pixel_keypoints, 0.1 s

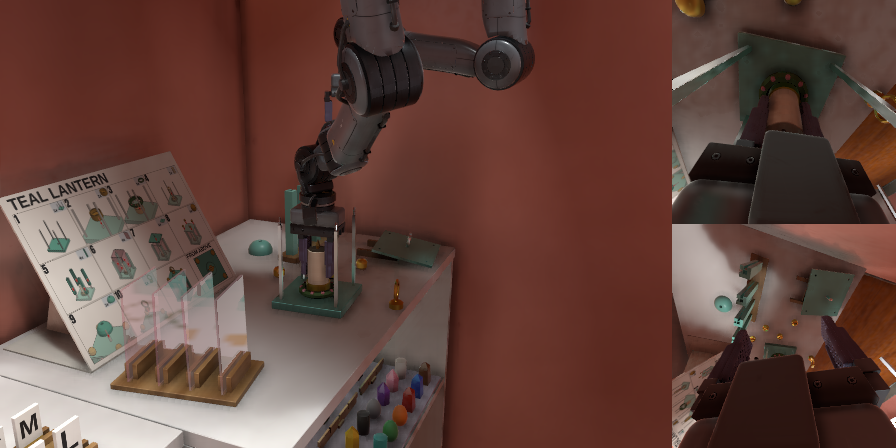R 36 -219 1489, 0 95 30, 100 -1 3, 94. L -35 86 1260, 0 95 30, 95 10 -30, 39. Base. Camera 522, 0 -96 -30

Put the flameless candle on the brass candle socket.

R515277500 L481481502494571503470567501 B500500500
